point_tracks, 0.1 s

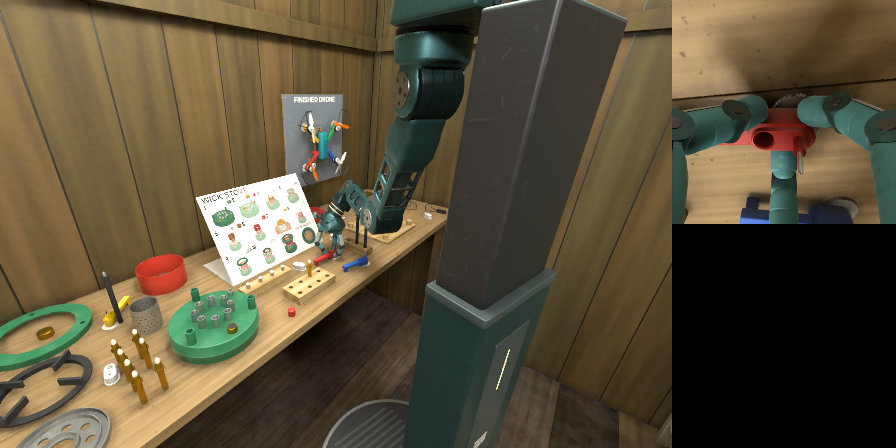R -17 103 1127, -1 92 40, 97 -8 23, 25, tips 0 -21 152, 17 10 152, -20 11 152. Base. Camera 1352, 1 -92 -40
0: (330.6, 221.2, 1.079)
1: (324.4, 251.3, 1.122)
2: (336.2, 250.0, 1.132)
3: (0.000, -0.021, 0.152)
4: (0.017, 0.010, 0.152)
5: (-0.020, 0.011, 0.152)
base: (0.000, 0.000, 0.000)

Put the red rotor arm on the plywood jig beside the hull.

0: (331.5, 216.3, 1.069)
1: (327.3, 246.6, 1.114)
2: (335.1, 245.9, 1.120)
3: (0.000, -0.015, 0.149)
4: (0.007, 0.003, 0.147)
5: (-0.008, 0.004, 0.147)
